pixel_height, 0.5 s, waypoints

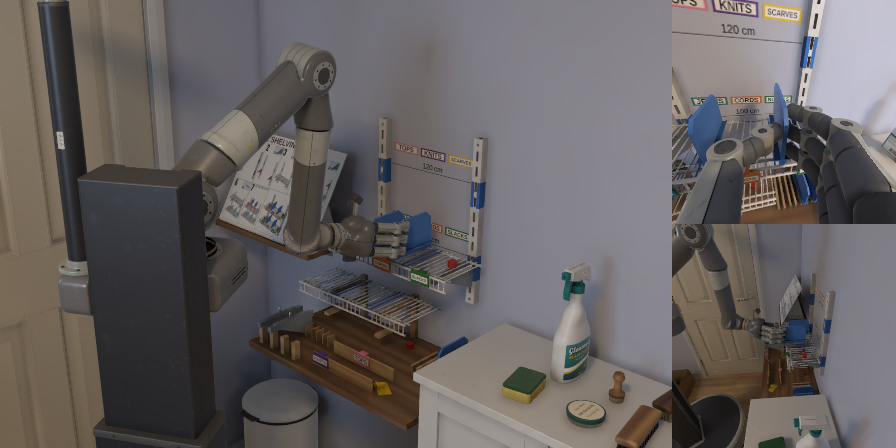R 152 736 1959, 84 18 51, 52 -2 -85, 0, tips 0 -13 175, 30 10 177, 0 10 178, -30 11 178. Base. Camera 1131, 0 34 94, 100 0 0

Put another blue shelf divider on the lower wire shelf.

R406233387500496502501t500527485i500487494m500484493r500486494 B500500500
